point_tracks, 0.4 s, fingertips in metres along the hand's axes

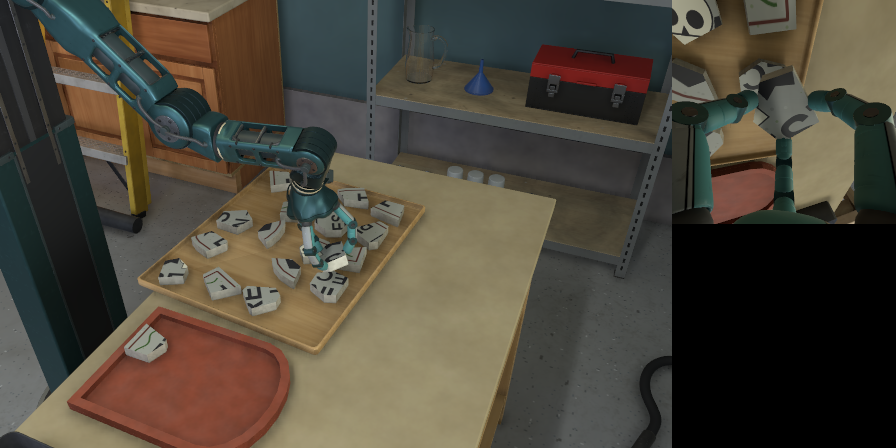R -13 55 1277, 29 84 46, 60 22 -77, 54, tips 0 -36 152, 30 17 152, -31 18 152. Base. Camera 899, -2 -81 -59
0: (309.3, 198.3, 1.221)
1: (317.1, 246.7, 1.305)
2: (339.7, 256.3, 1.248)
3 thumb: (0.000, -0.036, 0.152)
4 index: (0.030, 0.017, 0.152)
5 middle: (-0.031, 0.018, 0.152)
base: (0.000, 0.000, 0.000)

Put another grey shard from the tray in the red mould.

0: (278.0, 233.4, 1.149)
1: (285.0, 275.3, 1.242)
2: (281.1, 296.5, 1.194)
3 thumb: (0.000, -0.025, 0.149)
4 index: (0.016, 0.009, 0.147)
5 middle: (-0.017, 0.010, 0.148)
